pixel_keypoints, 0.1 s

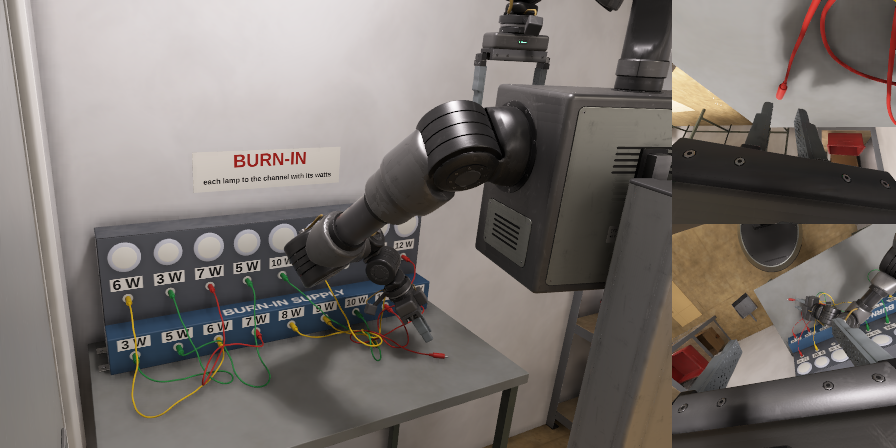R 325 -234 994, -5 95 32, -97 3 -23, 110. L 222 267 1276, 53 81 24, 7 -32 95, 28. Base. Camera 712, 5 -95 -32

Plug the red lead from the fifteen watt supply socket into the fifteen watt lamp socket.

R678216500 L565610505589661502590676502 B500500500
